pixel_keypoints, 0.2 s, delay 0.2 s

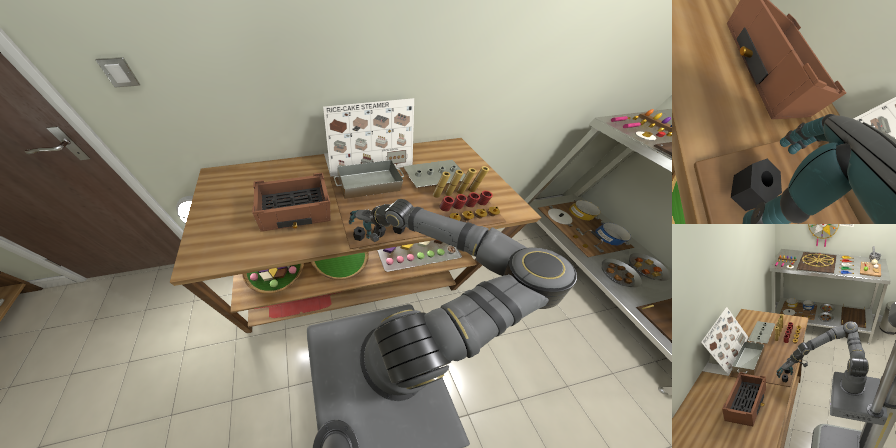R 87 16 815, -5 57 82, -66 -63 39, 73, tips 13 -3 104, 19 82 106, 6 84 105. Base. Camera 711, 0 -62 -79

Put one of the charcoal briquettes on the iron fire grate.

R527481529530521530515501521t500509500i501493500m500492500 B500500500
